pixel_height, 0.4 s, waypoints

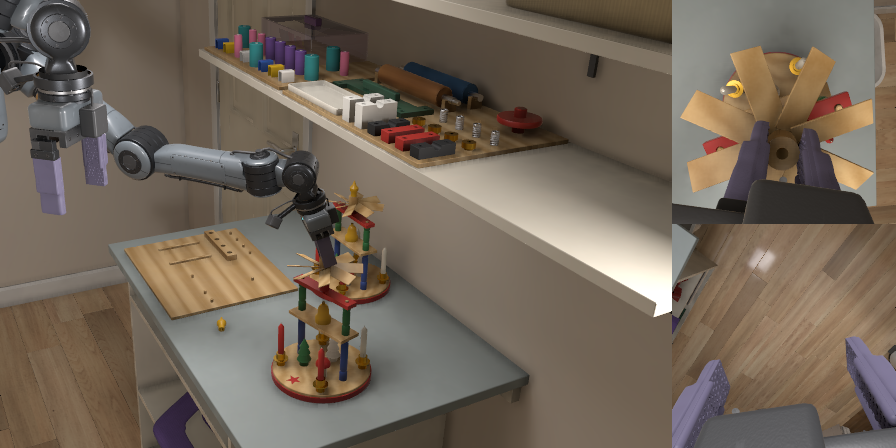R -322 381 932, 0 100 0, -23 0 -97, 94. L 10 744 1489, 29 95 8, 25 0 -97, 25. Base. Camera 1043, 2 41 91, 100 -4 0

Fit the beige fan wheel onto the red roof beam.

L326260290500500500475 B500500500
